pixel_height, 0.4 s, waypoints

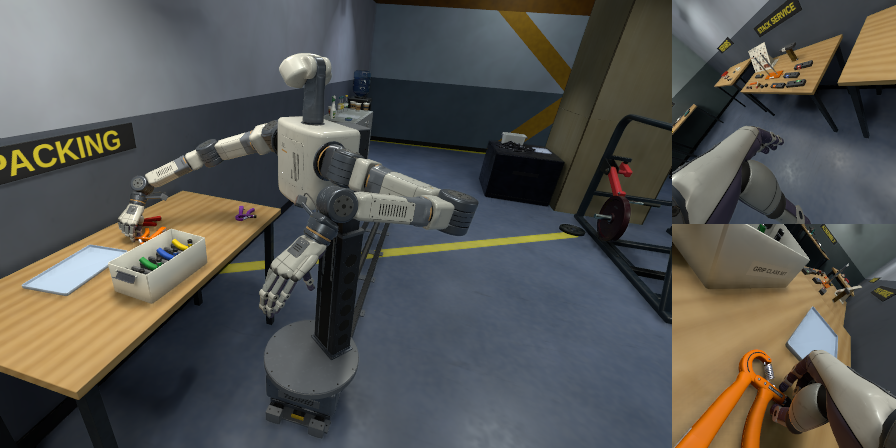R -799 751 1285, -11 99 1, -4 1 -100, 10, tips 15 29 125, 15 65 126, 7 43 74, -10 40 66, -22 39 60. L -67 465 590, 0 100 -1, 76 0 65, 96, tips 15 12 123, 21 -106 124, 4 -106 125, -13 -107 122, -28 -104 102. Base. Camera 767, 3 44 90, 100 -7 0

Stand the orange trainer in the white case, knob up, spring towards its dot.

R135236015500499500490t500507499i501492499m500500500r500500500l500499499 L288294302500500500500 B500500500
